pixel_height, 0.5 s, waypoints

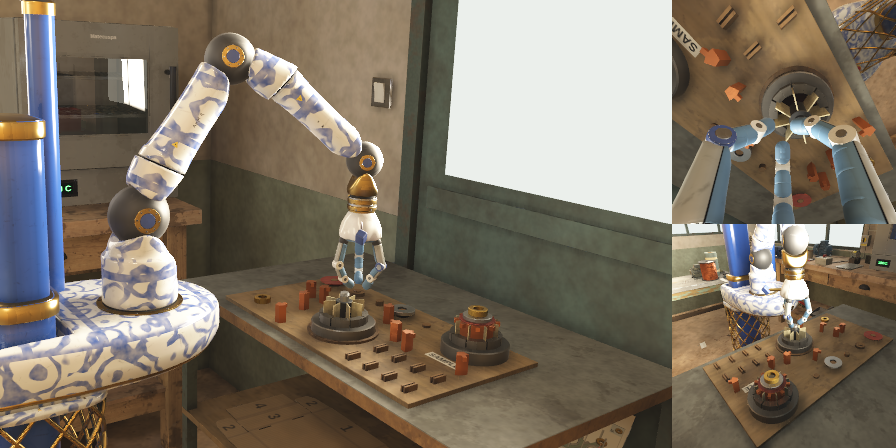R 66 459 1471, 0 100 0, -85 0 52, 22, tips 0 -20 146, 17 7 145, -17 8 144. Base. Camera 583, 1 23 97, 100 -5 0

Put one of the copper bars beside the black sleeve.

R336267115500500500524t500490500i510508502m489507502 B500500500
